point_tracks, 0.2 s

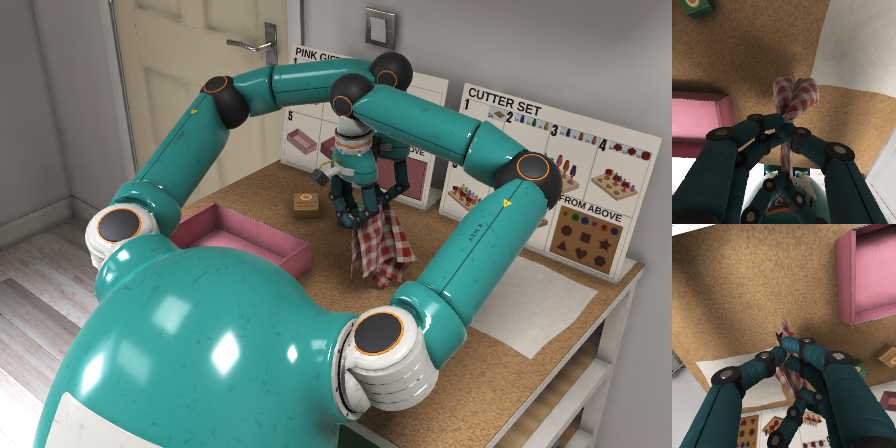R 34 -8 1312, 4 80 60, -65 -43 62, 0, tips 0 -5 143, 12 5 145, -12 6 146. L 84 -45 1377, -3 87 50, 81 32 -50, 0, tips 0 3 143, 12 -8 142, -12 -4 147. Base. Camera 897, 0 -85 -53
0: (353.2, 159.0, 1.240)
1: (358.6, 220.8, 1.306)
2: (350.8, 215.8, 1.318)
3: (0.000, -0.005, 0.143)
4: (0.012, 0.005, 0.145)
5: (-0.012, 0.006, 0.146)
10: (385.6, 136.8, 1.318)
11: (385.9, 199.7, 1.372)
12: (376.7, 196.4, 1.382)
13: (0.000, 0.003, 0.143)
14: (0.012, -0.008, 0.142)
15: (-0.012, -0.004, 0.147)
base: (0.000, 0.000, 0.000)

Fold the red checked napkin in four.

0: (353.0, 159.0, 1.240)
1: (358.4, 220.8, 1.306)
2: (350.6, 215.8, 1.318)
3: (0.000, 0.014, 0.131)
4: (0.012, -0.011, 0.136)
5: (-0.012, -0.012, 0.136)
10: (385.5, 136.6, 1.318)
11: (385.9, 199.5, 1.373)
12: (376.6, 196.2, 1.383)
13: (0.000, -0.016, 0.131)
14: (0.012, -0.001, 0.140)
15: (-0.012, 0.017, 0.135)
